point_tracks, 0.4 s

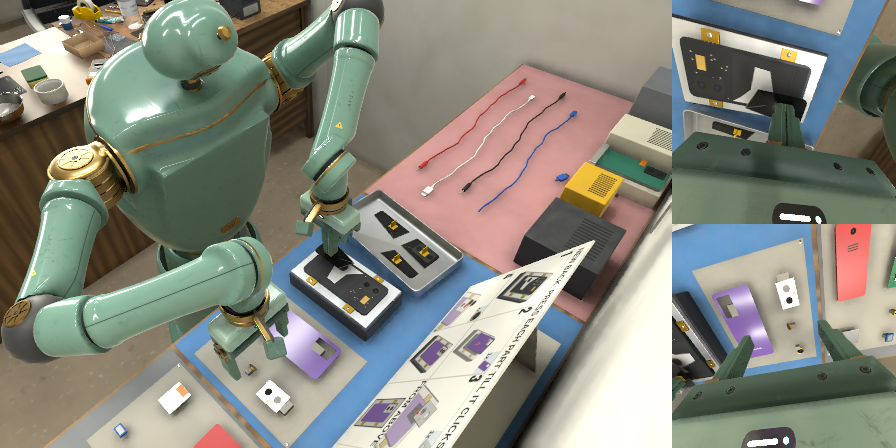R -124 201 742, 2 68 73, -67 55 -50, 90. L -10 46 922, 1 69 73, -73 -49 47, 0. Base. Camera 790, -1 -68 -73
0: (245.9, 307.3, 0.655)
1: (282.7, 325.9, 0.770)
2: (230.8, 373.0, 0.715)
10: (328.7, 202.7, 0.835)
11: (326.1, 243.5, 0.927)
12: (333.5, 248.7, 0.918)
base: (0.000, 0.000, 0.000)

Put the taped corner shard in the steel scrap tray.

0: (246.3, 307.0, 0.655)
1: (283.0, 325.7, 0.770)
2: (231.2, 372.7, 0.715)
10: (362.4, 171.2, 0.897)
11: (357.1, 211.7, 0.990)
12: (363.5, 217.0, 0.980)
